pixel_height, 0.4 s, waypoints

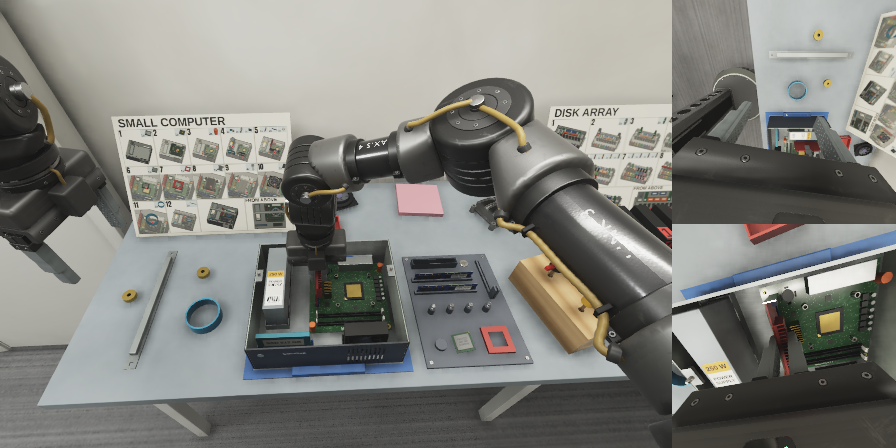R -37 585 401, 0 100 0, 100 0 5, 12. L -330 346 284, 0 100 0, 18 0 98, 87. Base. Head -3 47. Camera 653, 0 73 68, 100 0 0

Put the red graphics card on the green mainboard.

R318273070500501500489 L093243307500500500500 B500500500 E501500
